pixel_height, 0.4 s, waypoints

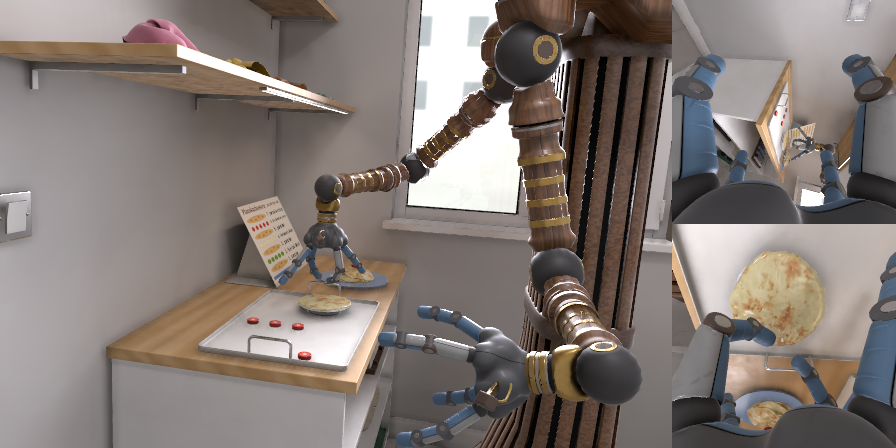R -14 427 1606, 0 100 0, -59 0 81, 39, tips 0 -29 163, 146 0 158, 0 29 163, -146 0 158. L 152 369 843, -83 25 49, -51 -68 -53, 195, tips 0 110 179, 110 0 179, 0 -110 179, -110 0 179. Base. Camera 512, 1 16 99, 100 -5 0

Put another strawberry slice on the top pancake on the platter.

R306293084500506500501t500500500i500500500m500500500r500500500 L416371143m500500500 B500500500
